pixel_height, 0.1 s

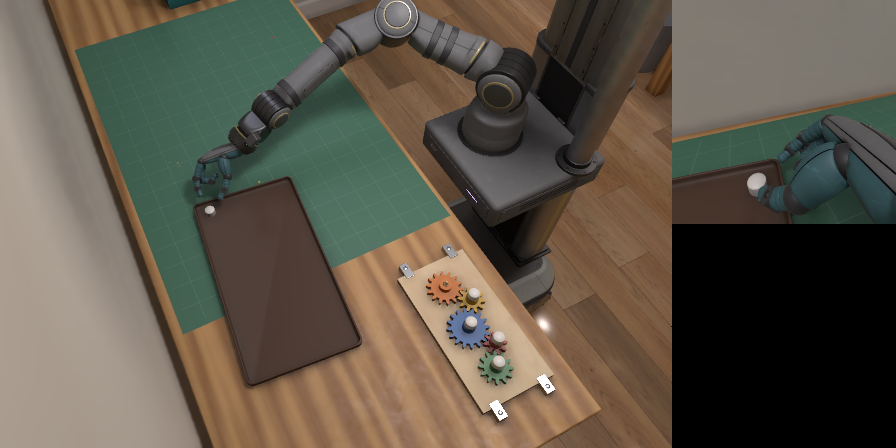R -273 972 729, -14 66 -74, -98 0 18, 19, tips 13 17 104, 13 61 105, 5 37 62. Base. Camera 1010, -1 83 56, 100 1 0

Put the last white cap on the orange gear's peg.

R210193038500500500501t500500500i500500500m500500500 B500500500
